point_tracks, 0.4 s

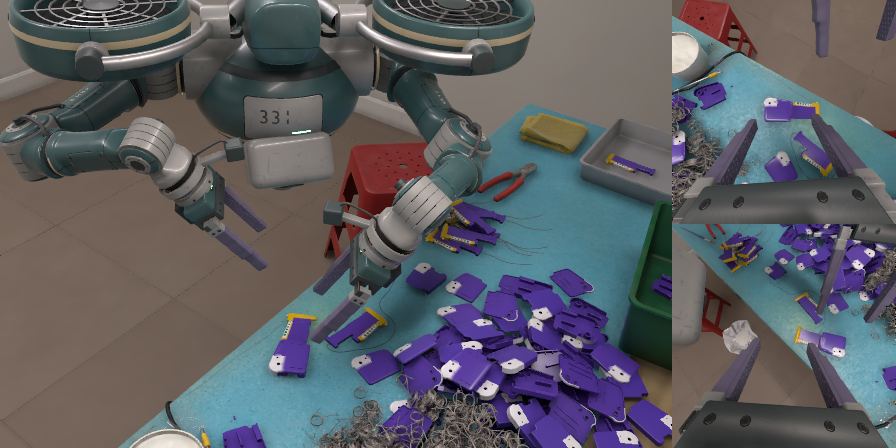R -115 27 1029, 55 55 62, 10 70 -71, 68. L -21 121 978, -56 63 55, 3 -64 77, 80. Camera 779, 5 -80 -59
0: (202.8, 194.5, 0.954)
1: (256.3, 220.9, 1.060)
2: (257.7, 263.5, 0.998)
10: (369.7, 257.7, 0.913)
11: (321.4, 283.6, 1.017)
12: (318.3, 336.1, 0.940)

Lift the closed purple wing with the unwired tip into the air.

0: (214.1, 199.7, 0.972)
1: (262.8, 217.4, 1.084)
2: (280.5, 253.2, 1.022)
10: (357.7, 277.7, 0.916)
11: (306.6, 295.8, 1.019)
12: (297.7, 348.9, 0.943)
